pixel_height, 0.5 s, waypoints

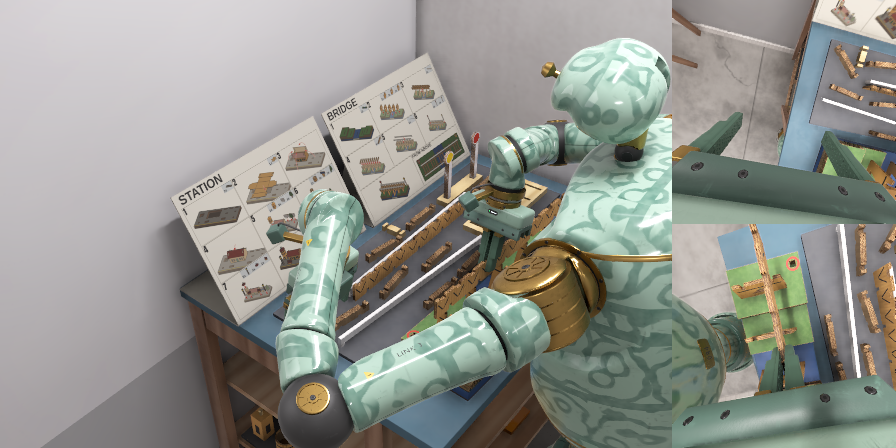R 228 883 1077, -18 97 -19, -73 0 68, 5. L -72 833 908, -15 98 13, 66 0 75, 110. Base. Camera 1037, -3 59 81, 100 5 0

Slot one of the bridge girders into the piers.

R486265146500500500495 L317312204 B500500500
